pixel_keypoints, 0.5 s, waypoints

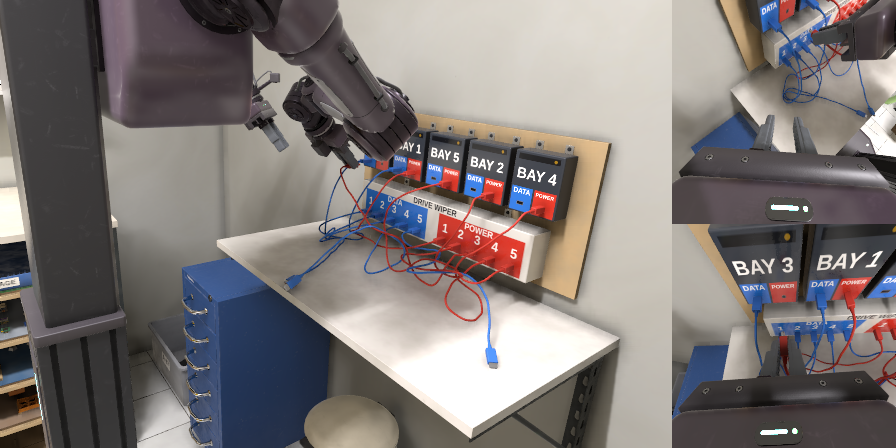R 35 -149 1191, 52 54 66, 64 27 -72, 11. L -139 -202 1268, 57 80 17, -14 30 -94, 26. Base. Camera 453, 5 -95 -31

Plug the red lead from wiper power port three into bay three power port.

R488360513513407506518410512 L418323499 B500500500
